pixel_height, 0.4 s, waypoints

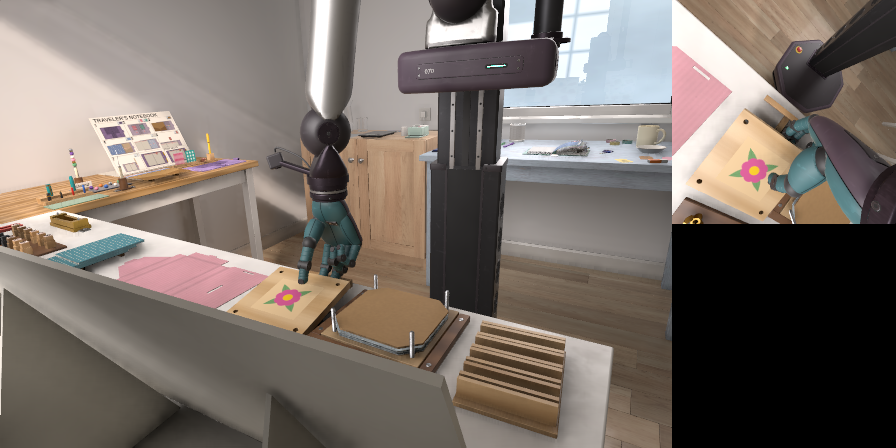R -54 295 609, -32 78 -54, 40 63 67, 47, tips 15 16 125, 24 79 126, 7 77 126, -10 40 66, -21 39 60. Base. Camera 331, -2 31 95, 100 6 0

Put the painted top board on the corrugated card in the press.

R313274044480500511486t501511499i500494499m500494499r500501497l501500498 B500500500
